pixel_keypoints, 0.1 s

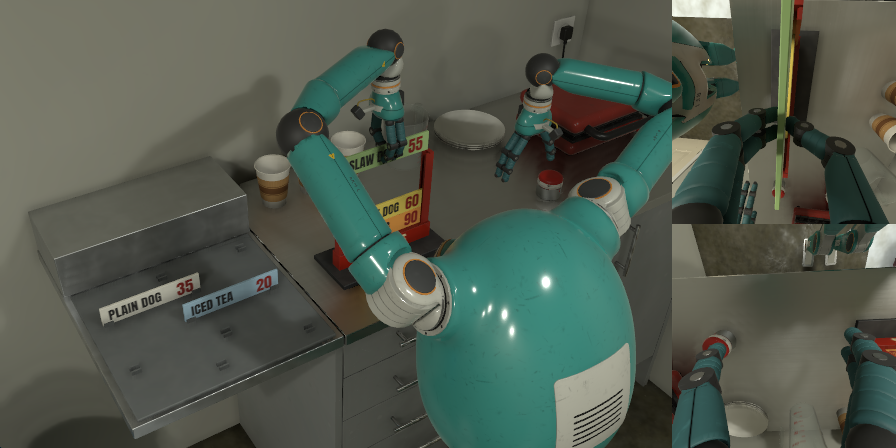R 436 -137 1877, 0 80 60, -85 32 -43, 126, tips 0 -75 146, 12 74 147, -12 74 147. L 107 -150 1742, 4 84 54, -52 -44 73, 0, tips 0 8 145, 12 -9 147, -12 -9 146. Base. Camera 1199, 0 -80 -60

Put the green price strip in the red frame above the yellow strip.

R696341500 L548322505546396505552401505t500479488i500519491m500519491
